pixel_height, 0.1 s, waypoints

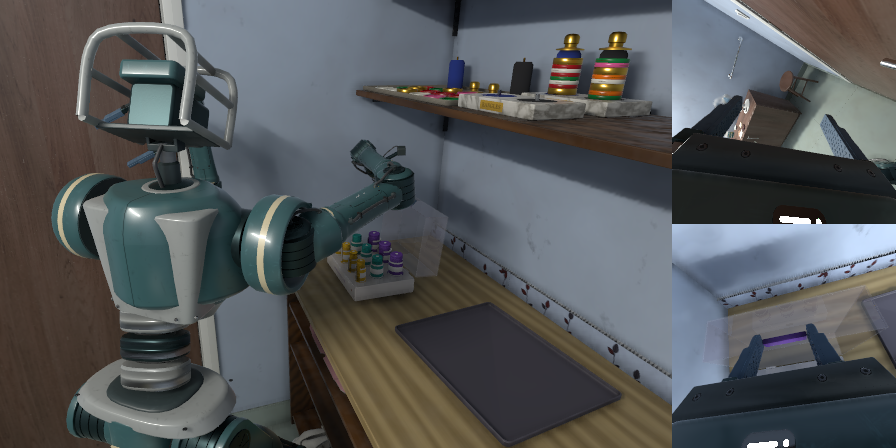R 223 407 1284, 68 70 22, 32 0 -95, 60. L -544 215 1086, -87 44 -22, 35 87 36, 110. Base. Camera 667, 0 36 93, 100 -1 0

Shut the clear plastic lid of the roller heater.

R391198259500500500494 L116143451 B500500500
